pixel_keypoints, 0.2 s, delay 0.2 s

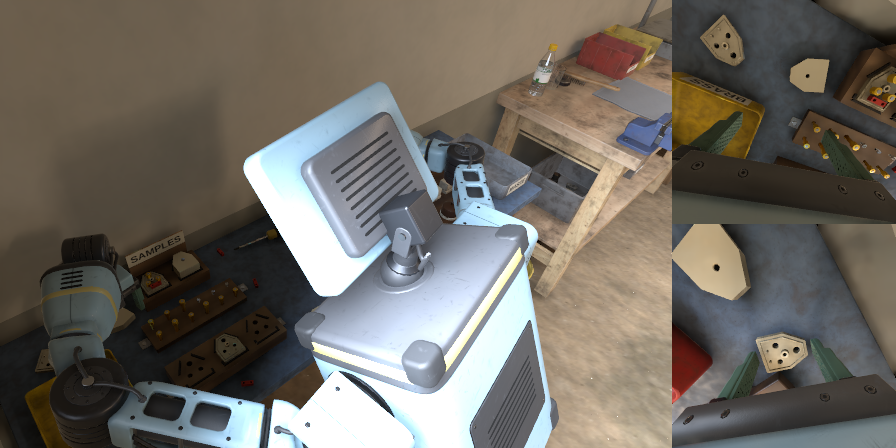R 42 -82 1496, -8 73 68, -30 -67 68, 72. L -471 208 1014, -7 73 68, 60 -51 61, 110. Base. Camera 973, 7 -73 -68

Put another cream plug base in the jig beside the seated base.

R516415501 L265589500
